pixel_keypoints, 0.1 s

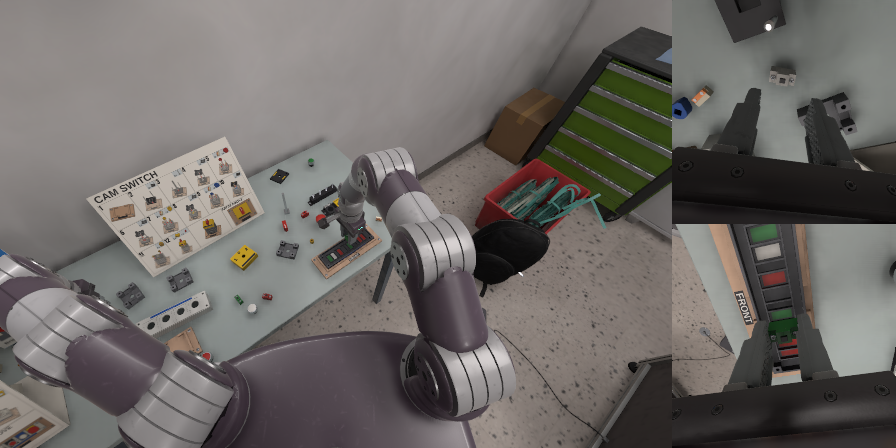R 42 41 963, 0 56 83, -60 -67 45, 27. L -665 251 824, 1 56 83, -22 -81 55, 44. Base. Camera 890, 0 -57 -82

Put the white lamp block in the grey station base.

R513485500514520506510514494 L232609501266616500261648501 B500500500
